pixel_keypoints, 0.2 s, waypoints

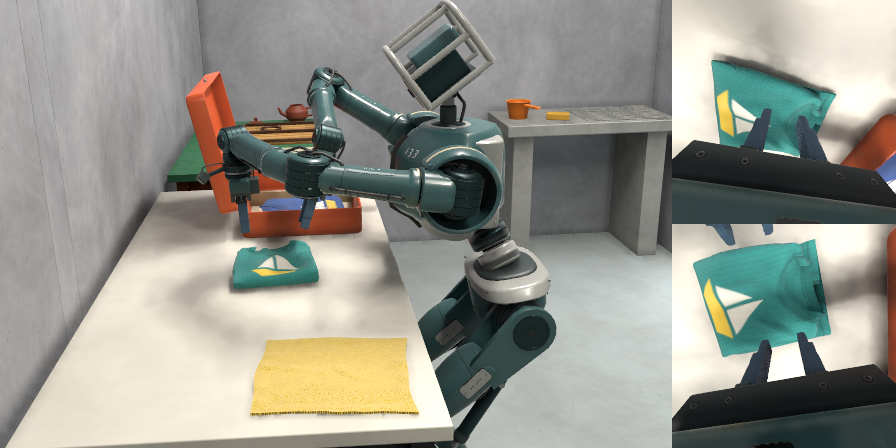R -76 -8 1919, -27 93 26, -13 -31 94, 37. L -218 2 1891, 9 95 31, -13 -29 95, 36. Base. Camera 688, -3 -95 -31

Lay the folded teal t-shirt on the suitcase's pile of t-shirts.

R482430481470507481468495481 L401435481409503484409514479 B500500500
